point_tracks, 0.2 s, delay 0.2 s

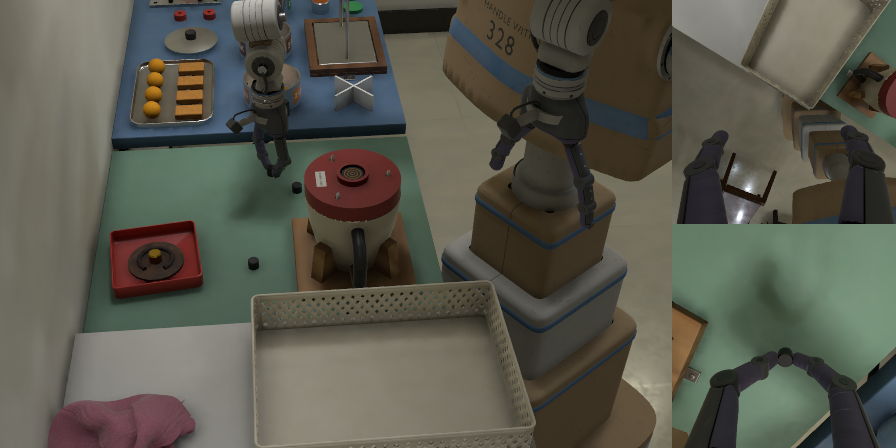R -120 -107 1744, 0 76 65, -59 -52 62, 13, tips 0 -14 146, 0 16 146. L 256 -45 1162, 1 76 65, -63 -50 60, 126, tips 0 75 146, 0 -74 147. Base. Camera 1103, 0 -76 -65
0: (268.0, 112.3, 1.666)
1: (275.9, 170.2, 1.734)
2: (266.3, 161.6, 1.754)
3: (0.000, -0.014, 0.146)
4: (0.000, 0.016, 0.146)
10: (553.9, 106.2, 1.085)
11: (497.1, 159.9, 1.206)
12: (585.6, 216.2, 1.119)
13: (0.000, 0.075, 0.146)
14: (0.000, -0.074, 0.147)
base: (0.000, 0.000, 0.000)

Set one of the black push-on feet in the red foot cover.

0: (276.0, 85.2, 1.581)
1: (282.1, 145.3, 1.652)
2: (275.9, 140.0, 1.665)
3: (0.000, -0.002, 0.141)
4: (0.000, -0.002, 0.138)
10: (554.4, 106.4, 1.084)
11: (497.4, 160.0, 1.206)
12: (585.9, 216.3, 1.119)
